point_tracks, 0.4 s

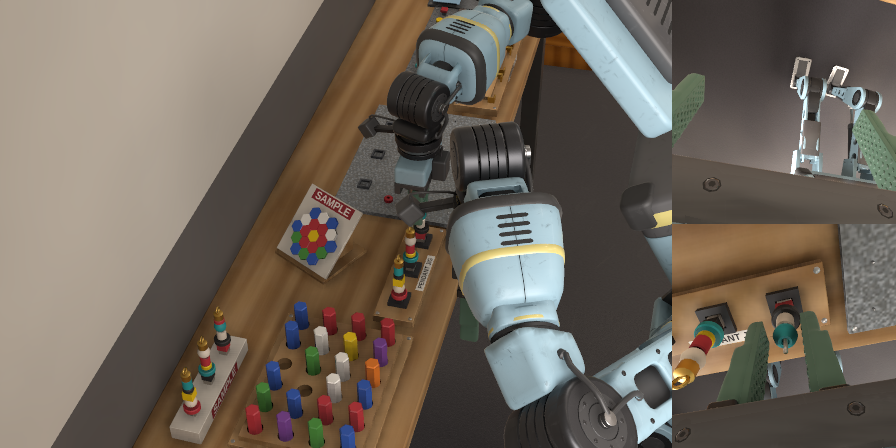R 129 -22 1747, 5 75 66, 30 -64 71, 25. L 171 84 1329, 5 75 66, 30 -64 71, 110. Base. Camera 2040, -5 -75 -66
0: (417.6, 147.8, 1.669)
1: (414.1, 218.3, 1.731)
2: (421.2, 200.2, 1.763)
10: (483.1, 217.8, 1.250)
11: (490.6, 257.7, 1.375)
12: (467.5, 332.9, 1.283)
base: (0.000, 0.000, 0.000)

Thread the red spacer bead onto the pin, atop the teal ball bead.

0: (417.2, 135.5, 1.656)
1: (413.6, 207.0, 1.719)
2: (420.8, 189.0, 1.750)
